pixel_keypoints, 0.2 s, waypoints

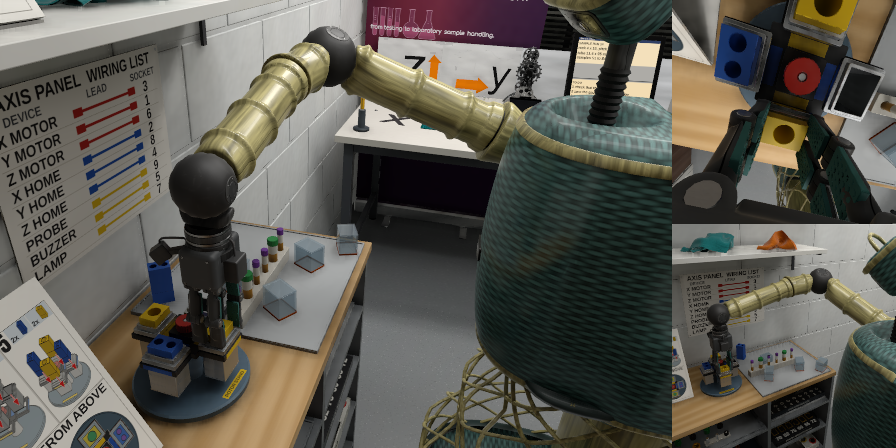R -181 152 796, -3 88 48, 30 -45 84, 40. Camera 653, 3 -88 -48

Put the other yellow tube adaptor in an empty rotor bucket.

R375548501369671493393626508
